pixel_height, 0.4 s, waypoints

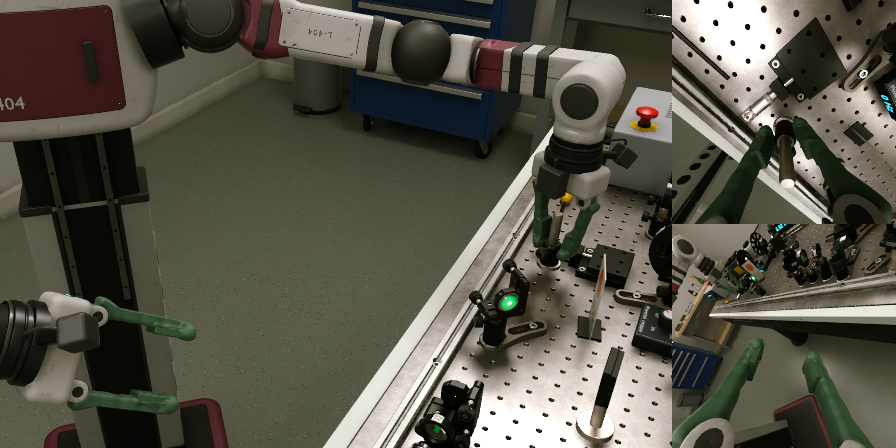R -150 466 495, 78 52 35, -21 74 -64, 50. L 299 531 806, -1 100 0, 60 0 -80, 23. Camera 582, 1 53 85, 100 -1 0

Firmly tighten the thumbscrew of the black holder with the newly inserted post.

R166364116500500500500 L552251035500500499513
